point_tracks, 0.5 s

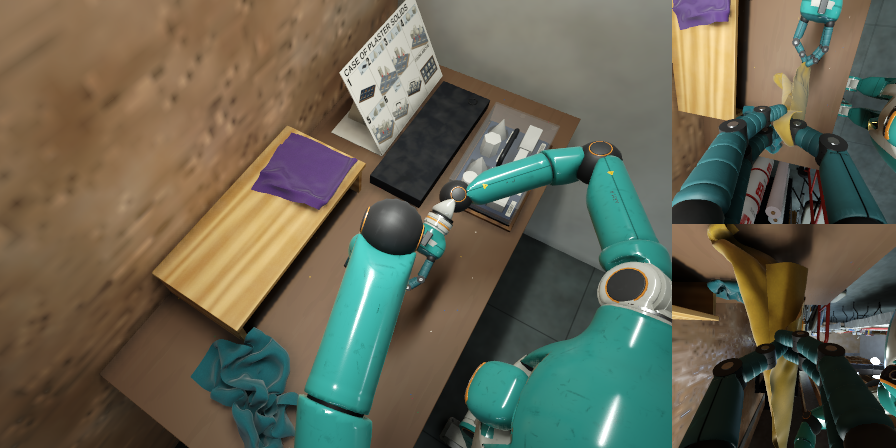R 137 134 1005, -55 83 0, 81 53 -25, 0, tips 0 -5 143, 12 -2 144, -12 6 147. L 58 80 751, -3 32 95, 88 46 -12, 0, tips 0 0 143, 12 -5 147, -12 -3 148. Base. Camera 1121, -4 -51 -86
0: (426.6, 238.3, 1.006)
1: (392.9, 280.9, 1.008)
2: (400.5, 286.1, 1.003)
3: (0.000, -0.005, 0.143)
4: (0.012, -0.002, 0.144)
5: (-0.012, 0.006, 0.147)
10: (378.8, 253.0, 0.637)
11: (375.3, 274.2, 0.750)
12: (364.5, 268.5, 0.752)
13: (0.000, 0.000, 0.143)
14: (0.012, -0.005, 0.147)
15: (-0.012, -0.003, 0.148)
base: (0.000, 0.000, 0.000)

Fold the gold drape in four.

0: (430.1, 227.6, 0.979)
1: (395.1, 270.8, 0.989)
2: (402.8, 276.1, 0.985)
3: (0.000, 0.014, 0.131)
4: (0.012, -0.015, 0.136)
5: (-0.012, -0.013, 0.136)
10: (375.1, 251.5, 0.618)
11: (372.5, 271.2, 0.732)
12: (360.2, 269.2, 0.733)
13: (0.000, -0.020, 0.131)
14: (0.012, 0.016, 0.136)
15: (-0.012, 0.018, 0.136)
